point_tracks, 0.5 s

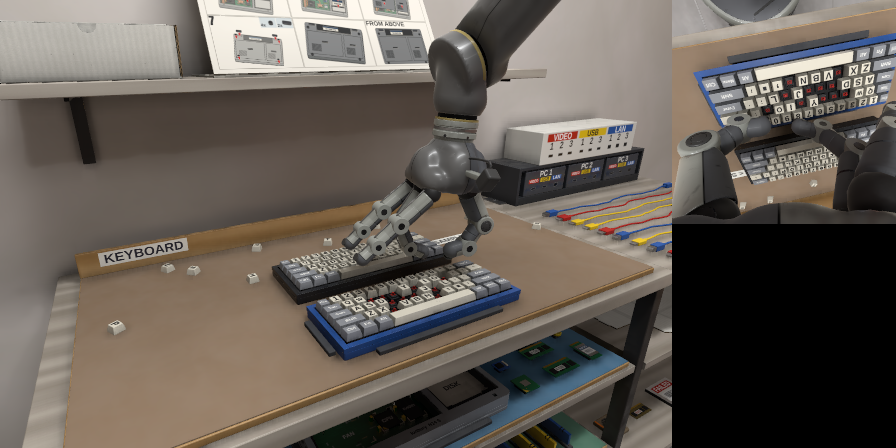R 148 48 649, -9 95 30, -96 -1 -27, 25, tips 0 -28 158, 30 125 157, 0 20 160, -30 124 157. Base. Camera 352, -2 -94 -35
0: (445.7, 177.0, 0.613)
1: (445.8, 254.6, 0.655)
2: (419.1, 254.9, 0.643)
3: (0.000, -0.028, 0.158)
4: (0.030, 0.125, 0.157)
5: (0.000, 0.020, 0.160)
6: (-0.030, 0.124, 0.157)
base: (0.000, 0.000, 0.000)

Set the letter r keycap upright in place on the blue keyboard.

0: (493.8, 167.8, 0.716)
1: (493.1, 235.6, 0.754)
2: (471.2, 234.1, 0.755)
3: (0.000, -0.023, 0.158)
4: (0.030, 0.123, 0.159)
5: (0.000, 0.017, 0.159)
6: (-0.030, 0.121, 0.160)
